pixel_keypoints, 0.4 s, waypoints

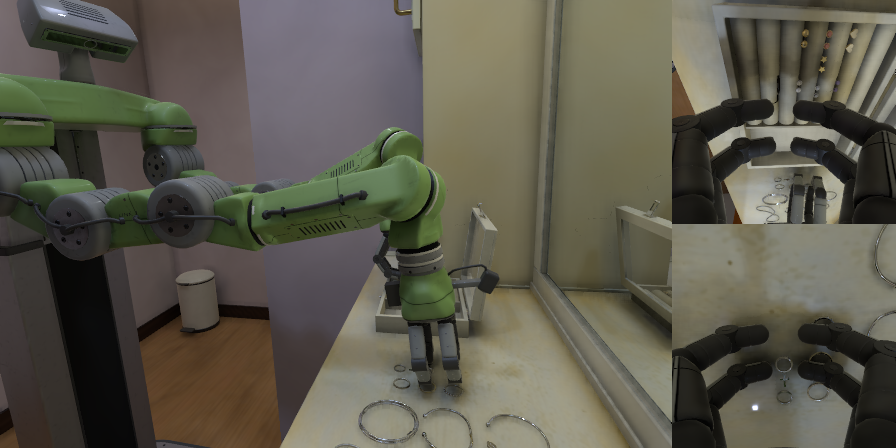R 145 202 513, 22 96 14, -27 20 -94, 22, tips 18 -19 131, 18 19 130, -18 19 131, -18 -18 131. L 140 107 728, 8 100 -1, 97 -8 -24, 14, tips 18 14 131, 18 -16 131, -18 -14 131, -18 14 131. Camera 311, -5 -98 -20

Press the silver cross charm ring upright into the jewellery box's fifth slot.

R588595500t500499500i500500500m500500500r500500500 L557481501573571497559574485t500500500i500501500m500500500r500500500
